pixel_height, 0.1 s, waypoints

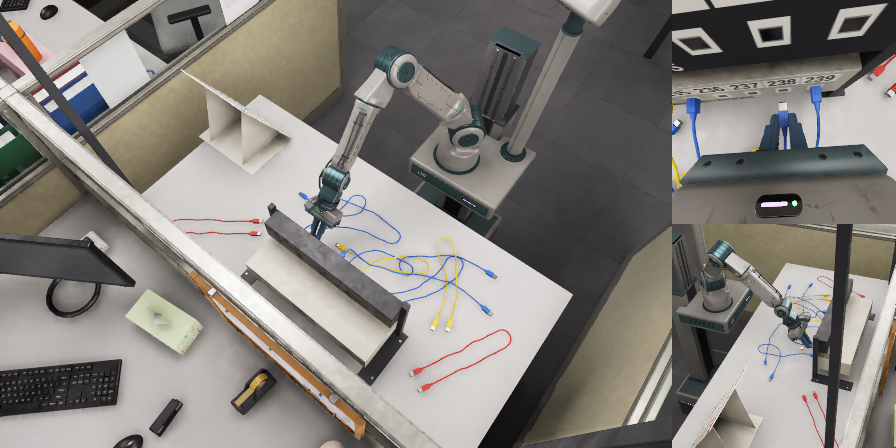R -117 1333 689, -33 85 -41, -77 2 64, 13. Base. Camera 1431, -3 88 48, 100 4 0

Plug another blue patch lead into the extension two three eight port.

R314235098500500500487 B500500500
